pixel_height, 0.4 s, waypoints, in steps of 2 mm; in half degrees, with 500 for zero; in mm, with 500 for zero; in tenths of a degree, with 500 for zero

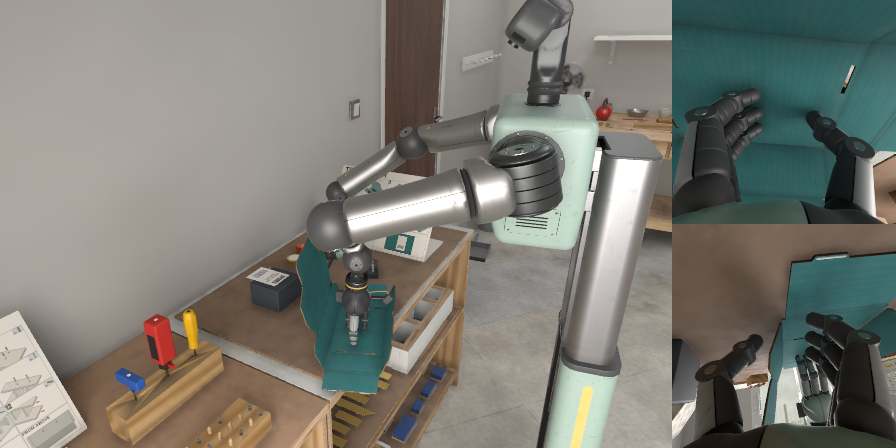R -9 791 1318, 6 82 -57, 99 -12 -7, 49, tips 0 -34 145, 23 33 146, 0 33 147, -23 33 147. L 27 805 1087, -4 100 3, -14 2 -99, 51, tips 0 35 144, 23 -35 146, 0 -33 147, -23 -33 147. Base. Camera 1654, -1 40 92, 100 3 0

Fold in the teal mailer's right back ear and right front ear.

R350289432500500500499t500500501i500500501m500500500r500500500 L354335419498500501497t500497501i500501501m500502500r500501500 B500500500
